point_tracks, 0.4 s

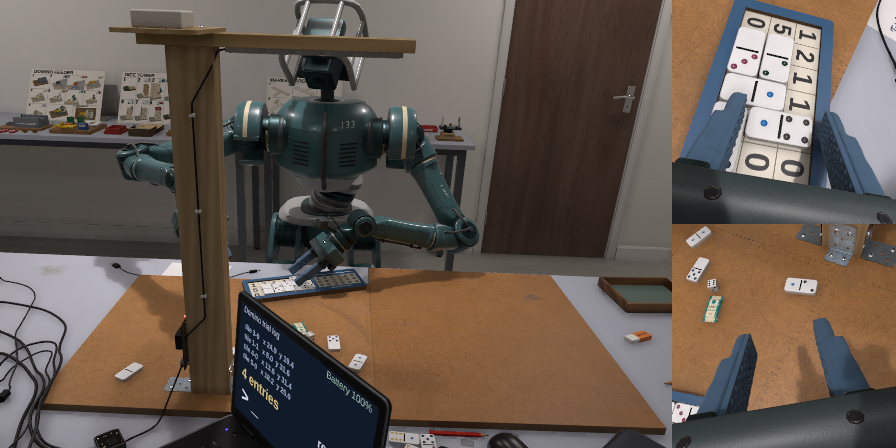R -260 71 1170, 44 83 -34, -80 19 -57, 44. L -99 128 1370, -78 62 -1, -30 -36 88, 56. Base. Camera 646, 3 -93 -36
0: (195.2, 210.0, 1.211)
1: (228.2, 252.6, 1.188)
2: (200.5, 259.2, 1.152)
10: (333.0, 244.1, 1.372)
11: (292.4, 267.3, 1.404)
12: (299.4, 280.5, 1.337)
base: (0.000, 0.000, 0.000)

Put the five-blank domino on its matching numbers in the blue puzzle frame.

0: (171.9, 209.7, 1.207)
1: (199.5, 254.6, 1.174)
2: (169.4, 259.8, 1.145)
10: (338.3, 236.9, 1.333)
11: (295.9, 259.4, 1.374)
12: (304.1, 275.4, 1.292)
